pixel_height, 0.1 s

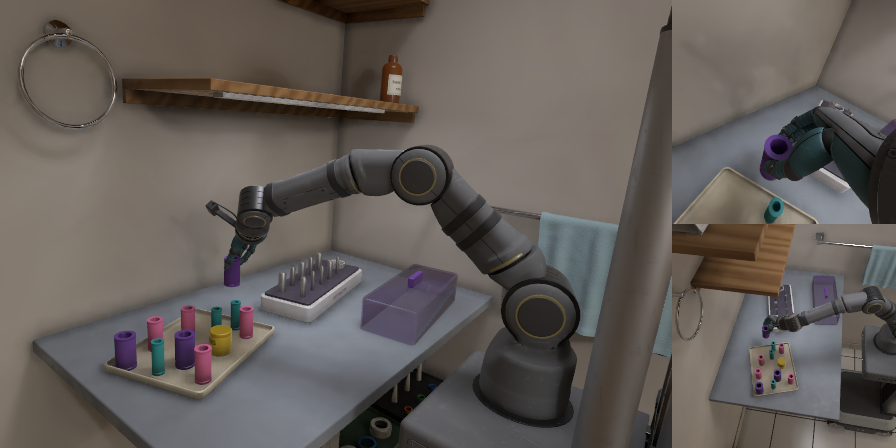R -207 320 938, -49 86 16, 30 0 95, 30, tips 12 17 104, 18 59 105, 3 59 105. Base. Camera 466, 1 23 97, 100 -6 0

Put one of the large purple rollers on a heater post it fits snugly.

R258244174500508500485t501510498i500491498m500496499 B500500500
